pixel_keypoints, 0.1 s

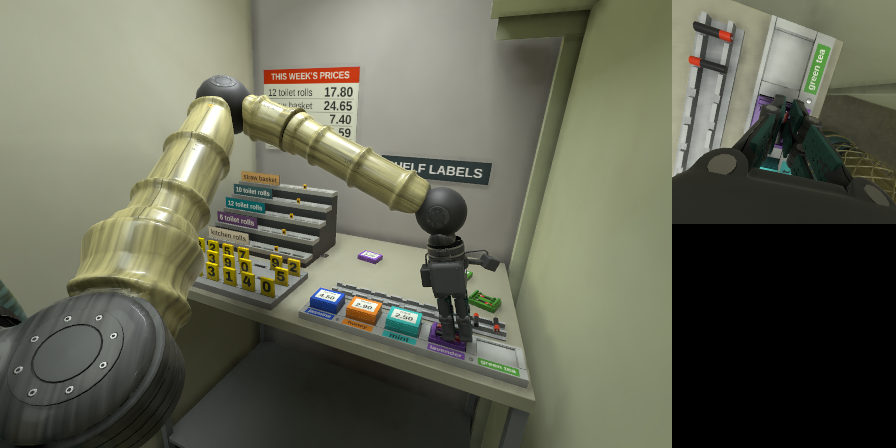R 230 200 583, 20 96 19, -41 26 -88, 9. Camera 1249, 4 -95 -30

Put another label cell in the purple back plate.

R610574505618657498618665512
